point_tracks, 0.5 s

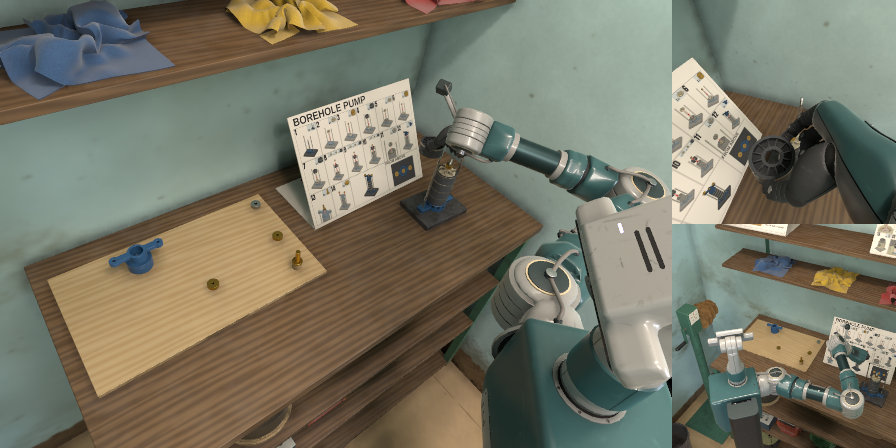R 240 -187 1064, -44 21 87, 79 -38 49, 34, tips 15 12 124, 15 77 125, 6 44 63, -10 43 56, -22 42 51. Base. Camera 886, 12 -68 -72
0: (472.0, 124.1, 0.959)
1: (428.5, 147.7, 1.051)
2: (443.8, 141.1, 1.077)
3: (0.015, 0.012, 0.124)
4: (0.015, 0.077, 0.125)
5: (0.006, 0.044, 0.063)
6: (-0.010, 0.043, 0.056)
7: (-0.022, 0.042, 0.051)
base: (0.000, 0.000, 0.000)

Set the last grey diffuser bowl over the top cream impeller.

0: (499.3, 113.2, 1.002)
1: (458.0, 135.0, 1.100)
2: (468.6, 131.0, 1.117)
3: (0.015, 0.025, 0.123)
4: (0.016, 0.065, 0.123)
5: (0.006, 0.045, 0.063)
6: (-0.011, 0.042, 0.056)
